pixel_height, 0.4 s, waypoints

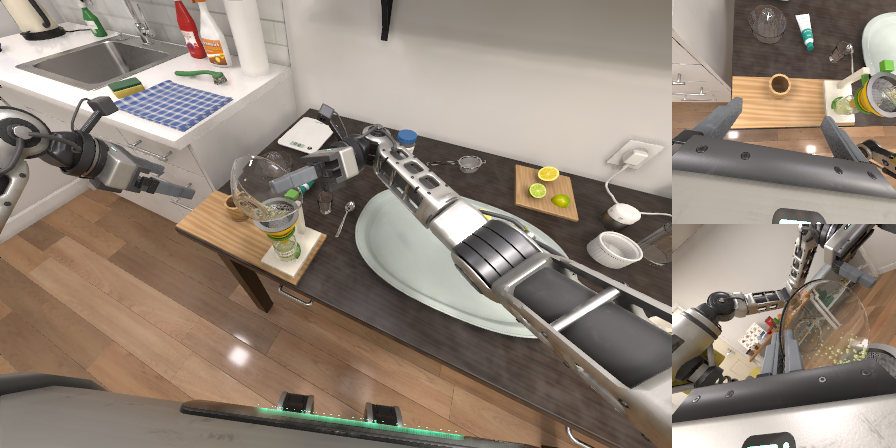R -92 271 290, -80 -5 -60, -53 53 66, 5. L -342 340 380, 37 80 47, 79 0 -62, 110. Base. Head 6 52. Camera 566, 0 79 61, 100 0 0

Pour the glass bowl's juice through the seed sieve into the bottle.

R275195288519500494495 L170179226500500500501 B500500500
